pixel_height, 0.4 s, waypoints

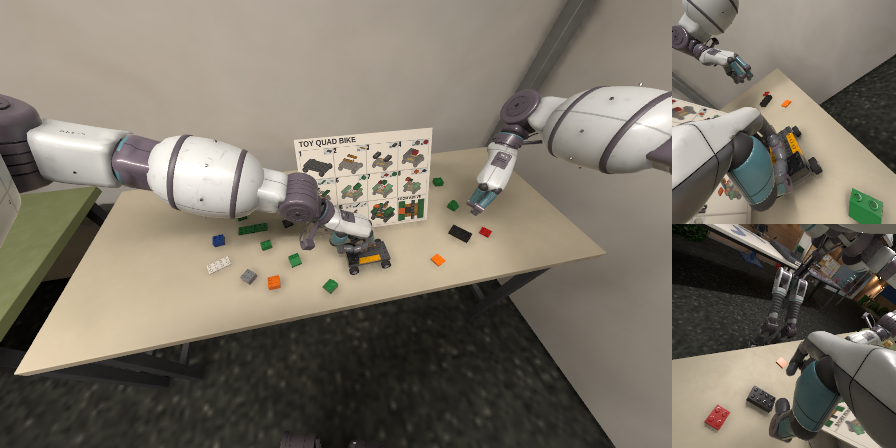R 418 478 463, 1 100 0, -62 1 -78, 26, tips 24 26 133, 25 90 135, 9 55 93. L 52 551 355, 6 100 2, -98 7 -19, 0, tips 24 -48 130, 29 -64 132, 9 -54 90. Base. Head 6 51. Camera 606, 0 77 63, 100 0 0

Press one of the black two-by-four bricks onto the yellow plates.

R476204127500500501500t500500500i500500500m499500500 L351253033500500501500t501496501i500504501m500500496 B500500500 E498500
